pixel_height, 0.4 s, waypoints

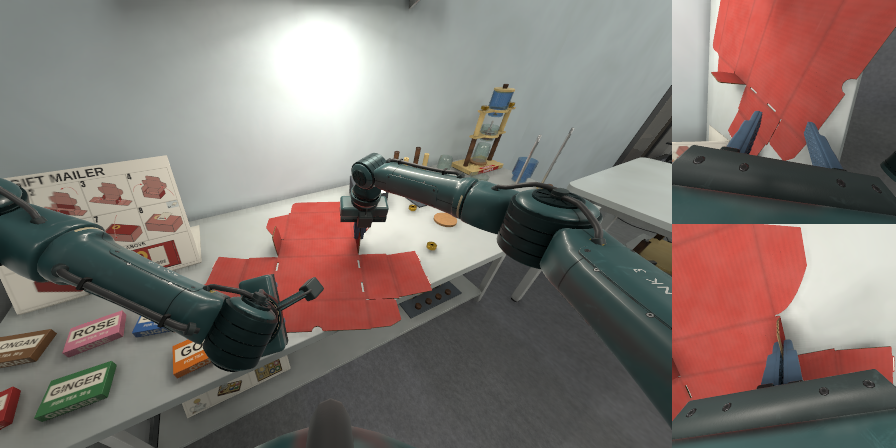R 62 422 519, -4 98 21, 100 3 5, 2. L -118 409 287, -7 73 68, 25 67 -70, 60. Base. Camera 475, 0 60 80, 100 0 0

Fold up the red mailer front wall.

R358228070496500500498 L275320045513519515500 B500500500
